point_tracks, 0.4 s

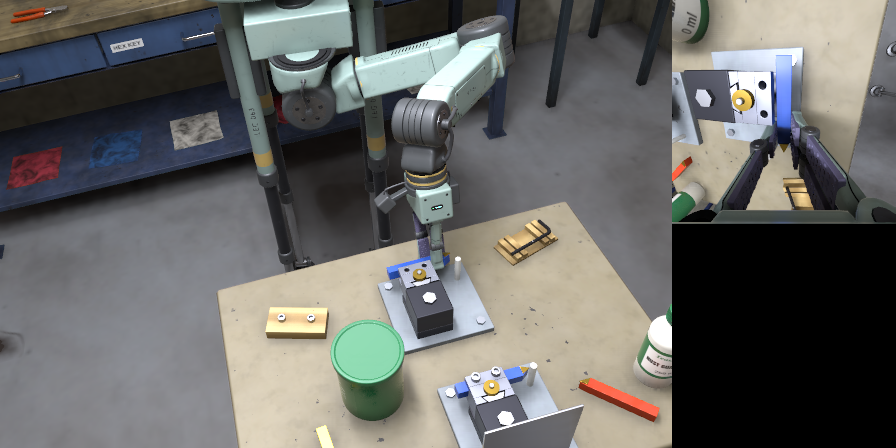R 165 53 1085, 16 83 54, -20 -51 84, 15. Base. Camera 903, -11 -68 -72
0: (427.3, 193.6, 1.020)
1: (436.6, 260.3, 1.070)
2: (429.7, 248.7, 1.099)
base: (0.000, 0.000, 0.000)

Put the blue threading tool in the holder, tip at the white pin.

0: (431.7, 200.9, 1.005)
1: (436.2, 260.8, 1.074)
2: (432.2, 253.1, 1.089)
